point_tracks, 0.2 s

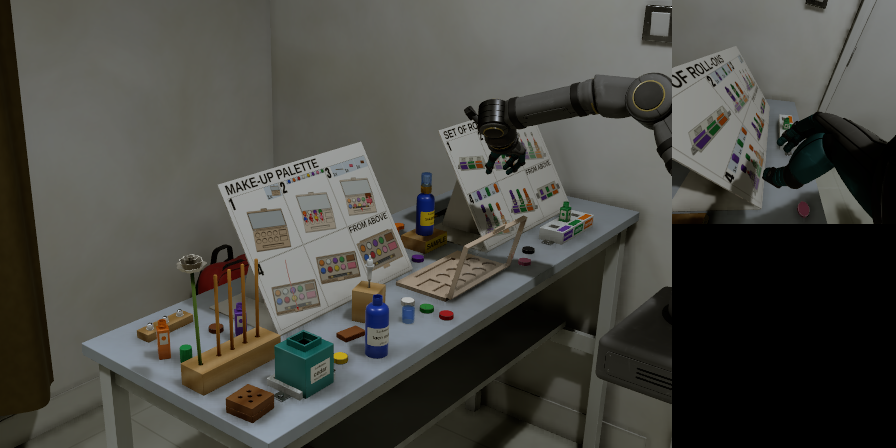R 361 -123 1899, -25 60 76, 91 -14 40, 34, tips 13 16 105, 18 63 106, 3 63 105. Base. Camera 739, 0 -94 -34
0: (520.0, 130.7, 1.808)
1: (487.5, 169.0, 1.888)
2: (507.8, 166.3, 1.910)
3: (0.013, 0.016, 0.105)
4: (0.018, 0.063, 0.106)
5: (0.003, 0.063, 0.105)
base: (0.000, 0.000, 0.000)

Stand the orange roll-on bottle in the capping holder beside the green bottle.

0: (519.7, 130.8, 1.808)
1: (487.3, 169.1, 1.888)
2: (507.8, 166.3, 1.910)
3: (0.012, 0.016, 0.105)
4: (0.018, 0.062, 0.106)
5: (0.004, 0.064, 0.106)
base: (0.007, 0.051, -0.010)
